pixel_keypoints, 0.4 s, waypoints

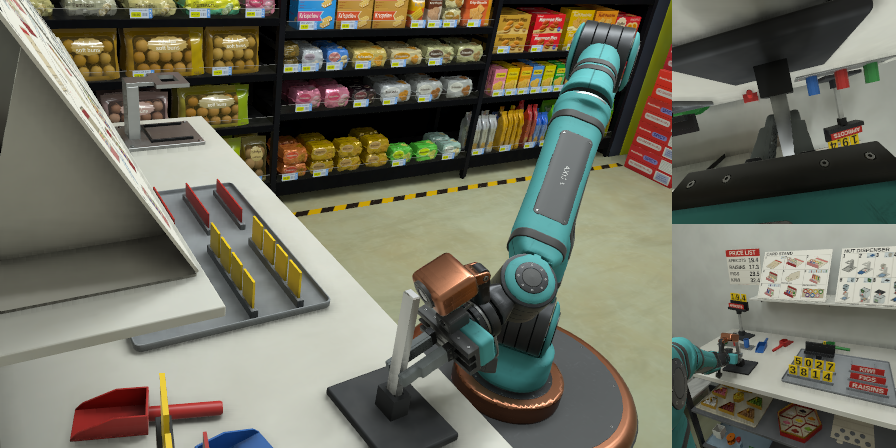R 89 200 894, -83 47 -31, 53 45 -72, 19. Camera 678, 10 -87 -48

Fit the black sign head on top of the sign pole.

R630648500550695510578738490
